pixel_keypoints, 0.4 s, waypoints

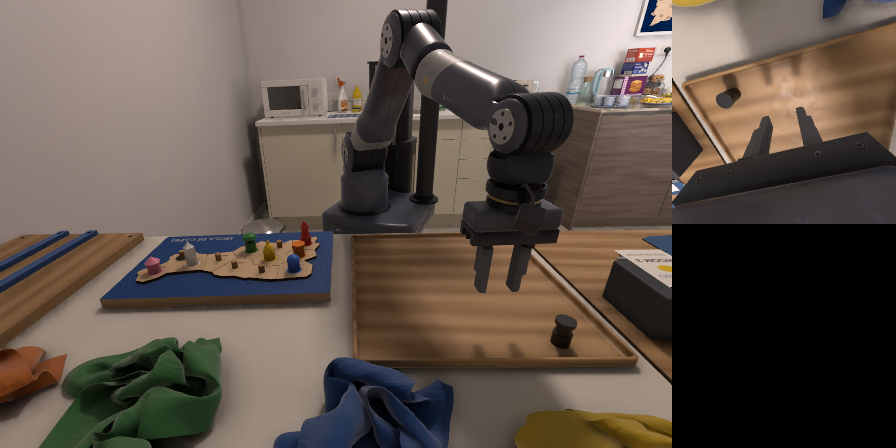R 236 85 485, 4 91 41, -100 4 0, 37. Base. Camera 1170, -4 -91 -40

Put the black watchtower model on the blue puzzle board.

R755500426751617433711620432
